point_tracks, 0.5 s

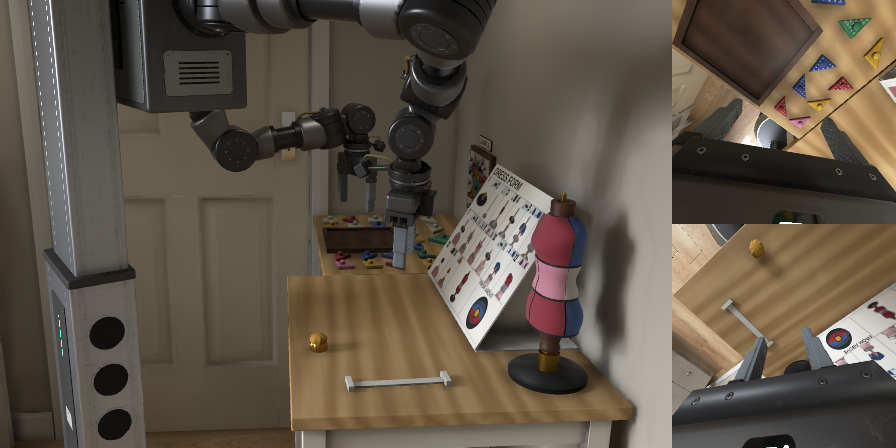R 114 48 1186, -2 92 39, 32 -37 87, 49. L 51 -55 1773, -1 96 26, 53 23 -81, 110. Base. Camera 556, 1 -96 -26
0: (407.7, 184.5, 1.139)
1: (398.0, 260.4, 1.156)
2: (407.8, 243.7, 1.216)
10: (356.0, 153.5, 1.741)
11: (370.2, 206.3, 1.720)
12: (341.2, 195.9, 1.825)
base: (0.000, 0.000, 0.000)

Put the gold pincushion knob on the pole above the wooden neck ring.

0: (347.5, 228.4, 1.197)
1: (349.1, 301.8, 1.202)
2: (342.4, 285.6, 1.267)
10: (355.9, 153.7, 1.741)
11: (370.1, 206.5, 1.720)
12: (341.1, 196.1, 1.826)
